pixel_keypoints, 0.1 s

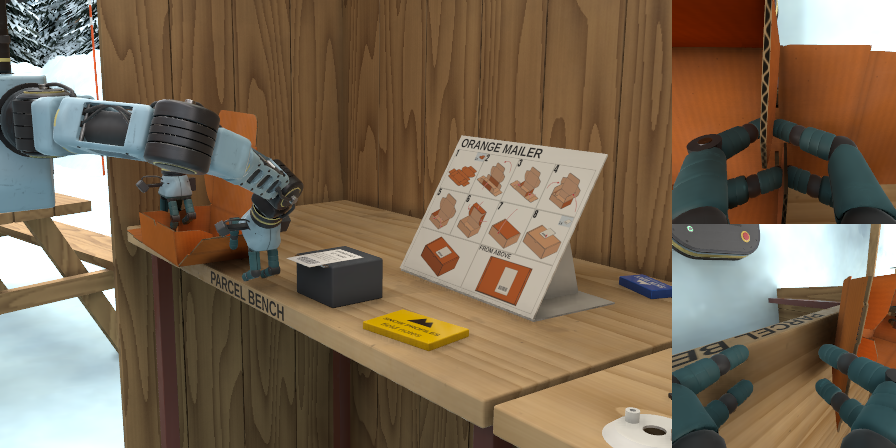R -170 72 1572, -31 64 70, -38 -76 52, 59, tips 19 -38 120, 19 38 120, -19 38 120, -19 -37 119. L -377 14 1936, 1 98 20, -49 -17 85, 0, tips 20 -4 120, 19 -17 128, -19 -6 105, -19 7 105. Base. Camera 1289, 0 -98 -20

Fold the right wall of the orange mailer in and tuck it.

R418468518411553514399512514t500500500i500499500m500500500r500500500 L339434500340507500343510500t500481480i500521492m500509493r500491494 B500500500
